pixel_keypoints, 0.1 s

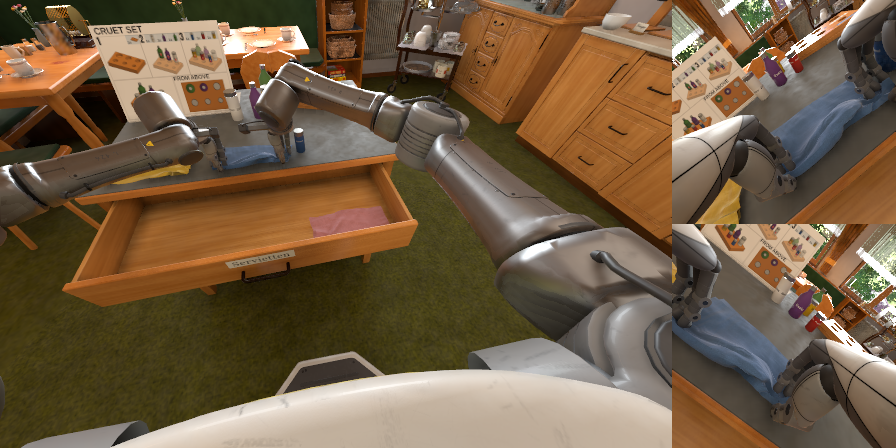R -177 -222 725, 0 60 80, -26 -77 58, 15, tips 15 31 135, 25 60 136, 7 64 135, -11 64 131. L -359 -186 697, 0 61 80, 12 79 -60, 5, tips 16 -36 135, 25 -58 136, 7 -58 135, -11 -54 131. Base. Camera 1254, 0 -62 -79

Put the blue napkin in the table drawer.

R437344503445401507444394499t501507500i500494500m500496501r500496500 L366356504385412507385408499t501491499i500505500m500505500r500502500 B500500500
